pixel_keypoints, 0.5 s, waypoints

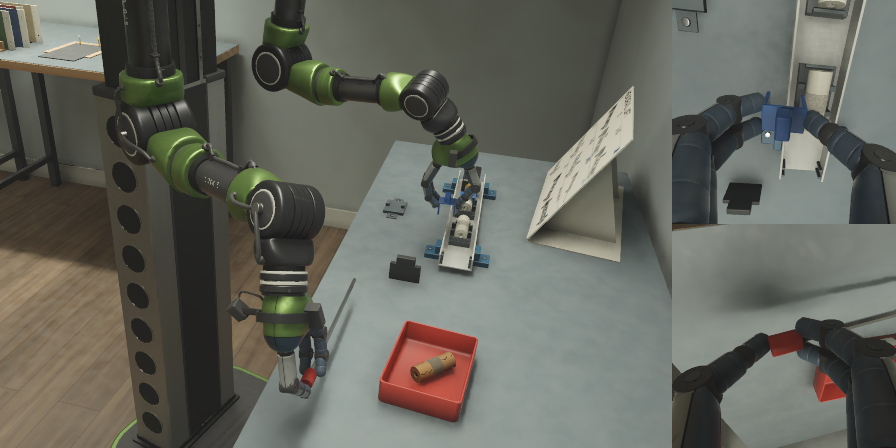R -38 206 866, 19 80 56, 27 -59 76, 20, tips 0 -19 145, 12 18 146, -12 18 146. L 232 -50 1330, -2 81 58, 97 17 -20, 30, tips 0 24 144, 12 -23 146, -12 -23 146. Base. Camera 671, 5 -88 -47

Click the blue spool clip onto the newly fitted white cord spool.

R450630500468737506473716494t500514495i500485494m500486495 L634403492635476498618473496t500478491i500519494m500519494 B500500500
